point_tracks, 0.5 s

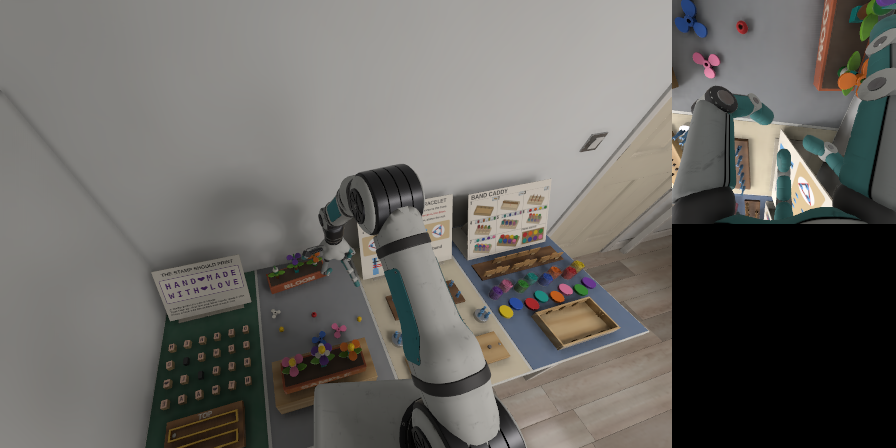R -4 152 1020, 3 69 72, 53 -62 58, 48, tips 0 -32 132, 112 -37 129, 18 26 133, -19 26 132, -113 -37 129. Base. Camera 1009, 0 -69 -72
0: (332.9, 243.4, 0.933)
1: (329.0, 270.7, 1.000)
2: (338.6, 257.7, 1.039)
3: (0.000, -0.032, 0.132)
4: (0.112, -0.037, 0.129)
5: (0.018, 0.026, 0.133)
6: (-0.019, 0.026, 0.132)
7: (-0.113, -0.037, 0.129)
base: (0.000, 0.000, 0.000)

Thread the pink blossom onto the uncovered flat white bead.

0: (350.2, 268.3, 0.898)
1: (351.8, 295.8, 0.962)
2: (358.4, 279.7, 1.002)
5: (0.018, 0.025, 0.132)
6: (-0.019, 0.026, 0.133)
7: (-0.114, -0.037, 0.129)
